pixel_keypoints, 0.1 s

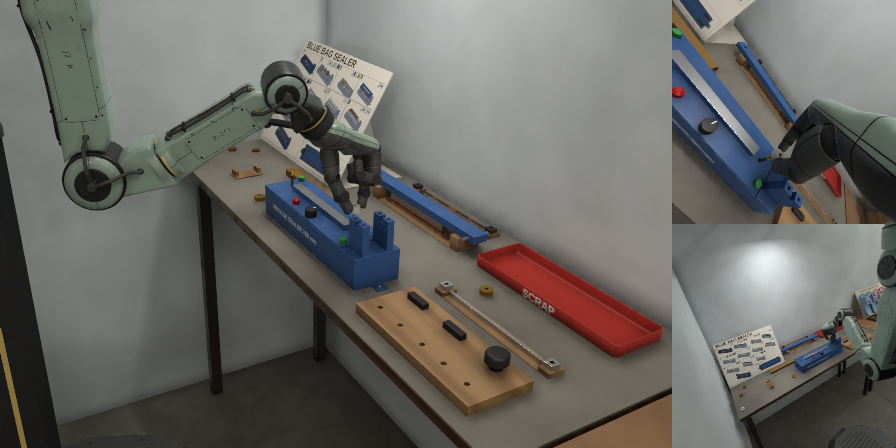R 35 -41 1328, 16 95 26, 77 -28 57, 5, tips 20 39 149, 21 72 150, 8 54 76, -13 52 68. Base. Camera 671, 2 -90 -43

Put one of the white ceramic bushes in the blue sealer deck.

R508375500514473502522468500t501506499i501494498m500500500r500499499
